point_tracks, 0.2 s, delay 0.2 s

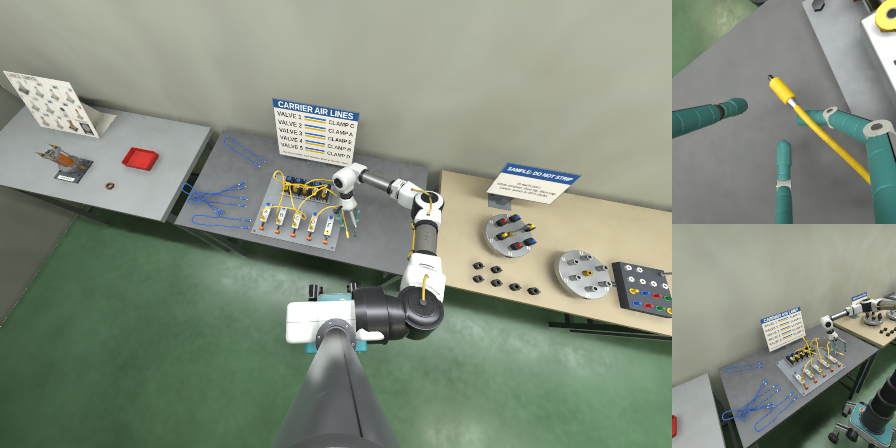R 80 24 1159, 16 74 65, -29 -59 75, 46, tips 0 -48 200, 18 10 200, -17 10 200. Base. Head -2 69. Camera 1138, 0 -36 -93
0: (347.8, 209.3, 1.081)
1: (353.1, 231.8, 1.134)
2: (348.6, 223.9, 1.184)
3: (0.000, -0.048, 0.200)
4: (0.018, 0.010, 0.200)
5: (-0.017, 0.010, 0.200)
base: (0.000, 0.000, 0.000)
head: (-0.037, 1.200)

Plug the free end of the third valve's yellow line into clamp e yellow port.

0: (347.8, 209.3, 1.081)
1: (353.1, 231.7, 1.134)
2: (348.6, 223.9, 1.183)
3: (0.000, -0.047, 0.200)
4: (0.017, 0.010, 0.200)
